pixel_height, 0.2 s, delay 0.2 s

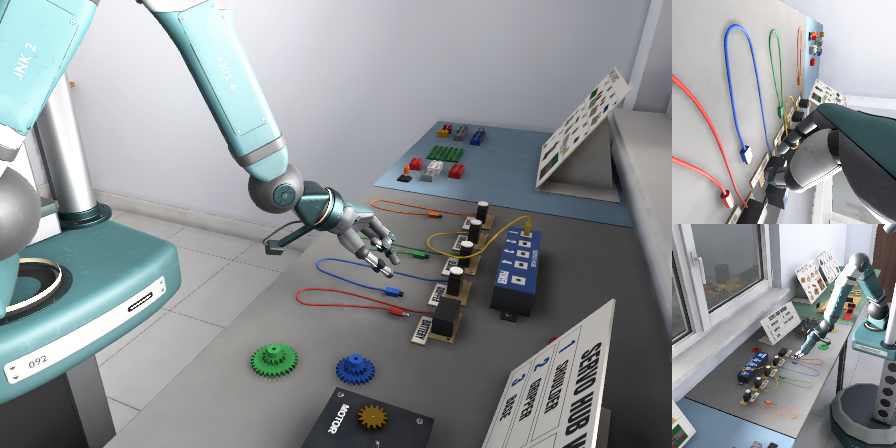R 90 394 670, 67 69 -26, 37 0 93, 13, tips 15 27 125, 15 67 126, 7 44 75. Base. Camera 452, 0 44 90, 100 -1 0

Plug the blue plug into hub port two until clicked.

R388273039500500500499t500501500i500500500m500500500 B500500500
